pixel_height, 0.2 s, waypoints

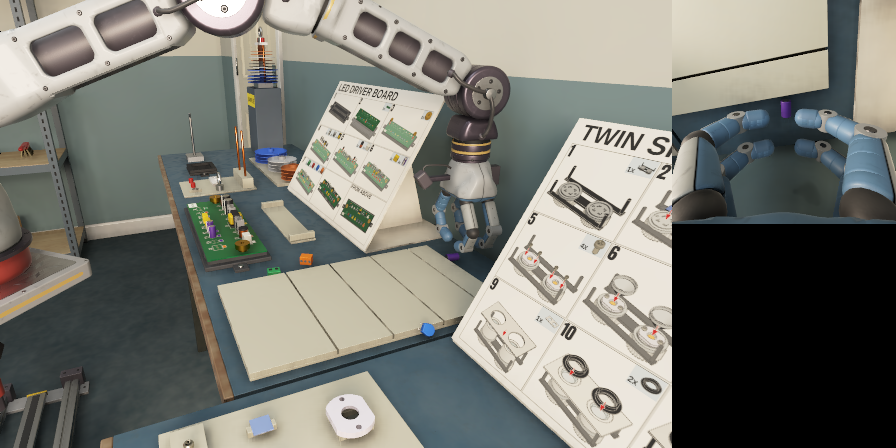R 215 309 684, 3 100 0, -25 1 97, 25, tips 19 -22 130, 18 19 130, -18 19 130, -18 -19 130. Base. Camera 339, 0 37 93, 100 0 0

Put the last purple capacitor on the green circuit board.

R462244028500500500501t500501500i500502500m500502500r500498500
